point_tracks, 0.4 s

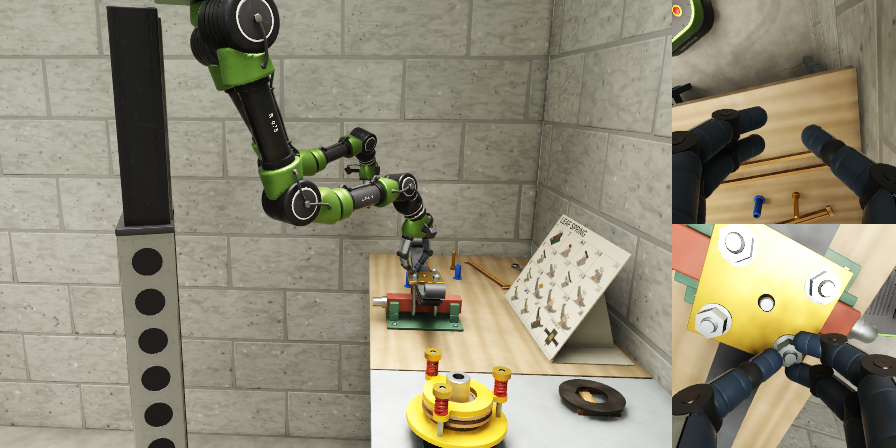R 215 119 1482, -5 98 22, -89 6 -45, 4, tips 0 -10 144, 12 15 146, -12 7 146. L 112 -76 1936, -2 98 20, 37 -18 91, 25, tips 0 22 146, 12 -21 146, -12 -21 146. Base. Camera 1435, 1 -97 -23
0: (416.7, 223.6, 1.456)
1: (416.8, 265.8, 1.487)
2: (409.6, 266.6, 1.476)
3: (0.000, -0.010, 0.144)
4: (0.012, 0.015, 0.146)
5: (-0.012, 0.007, 0.146)
10: (367.1, 168.3, 1.913)
11: (368.2, 200.9, 1.957)
12: (364.2, 202.7, 1.915)
13: (0.000, 0.022, 0.146)
14: (0.012, -0.021, 0.146)
15: (-0.012, -0.021, 0.146)
base: (0.000, 0.000, 0.000)

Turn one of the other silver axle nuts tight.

0: (416.2, 223.0, 1.454)
1: (417.8, 265.1, 1.487)
2: (408.2, 266.3, 1.472)
3: (0.000, -0.014, 0.145)
4: (0.012, 0.020, 0.147)
5: (-0.012, 0.012, 0.147)
10: (367.1, 168.3, 1.912)
11: (368.2, 200.8, 1.956)
12: (364.2, 202.6, 1.915)
13: (0.000, 0.022, 0.145)
